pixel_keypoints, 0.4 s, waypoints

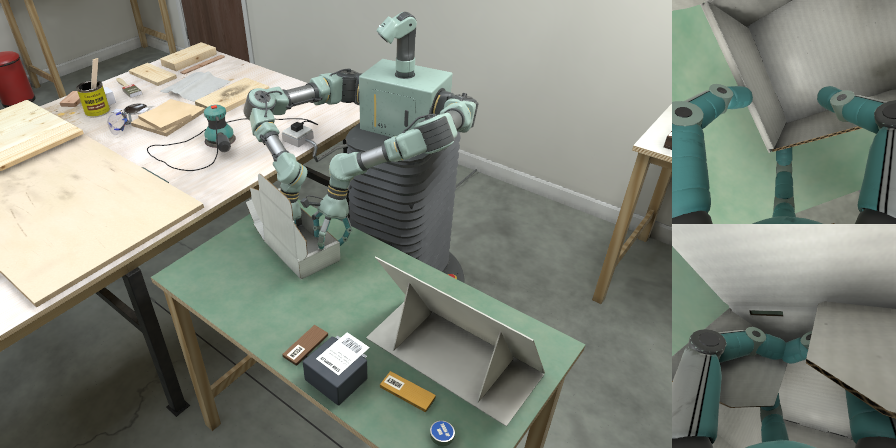R -176 54 1938, -17 89 42, 99 16 5, 4, tips 0 -6 128, 2 4 127, -13 -13 132. L -31 50 1814, -21 89 40, -65 -43 62, 67, tips 0 42 144, 35 -20 145, -38 -21 145. Base. Camera 1236, -4 -79 -62

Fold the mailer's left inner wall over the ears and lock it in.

R451477502441524502451526503t500511492i487489486m536499471 L496471497481515497496531502t500501500i502497502m511503497 B500500500
